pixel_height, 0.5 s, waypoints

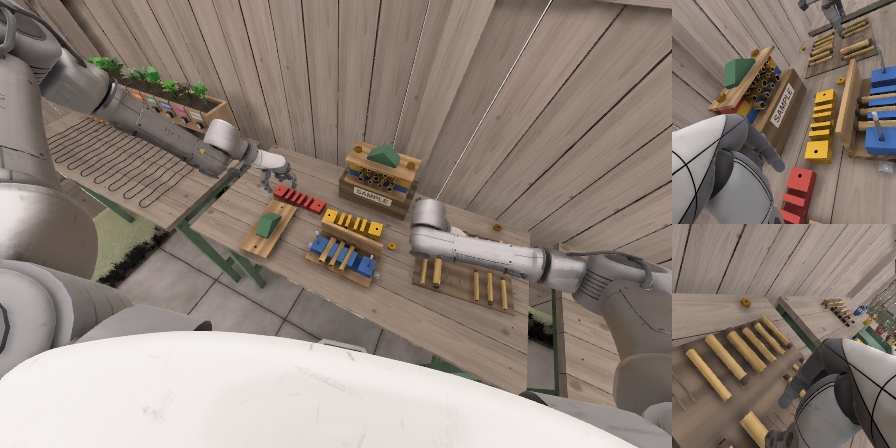R 347 660 336, 3 100 -2, 100 -3 -4, 14, tips 15 30 134, 16 73 135, 6 47 80, -11 44 71. L -184 566 525, 0 100 0, -95 0 -30, 41, tips 12 -11 134, 16 -91 136, 7 -47 80, -11 -43 71. Base. Camera 770, 0 83 55, 100 0 0

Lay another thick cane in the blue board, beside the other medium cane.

R442256056502538499501t500500500i501500500m500500499r500500500 L281187204500500500501t500500500i500500500m500500500r500500500 B500500500
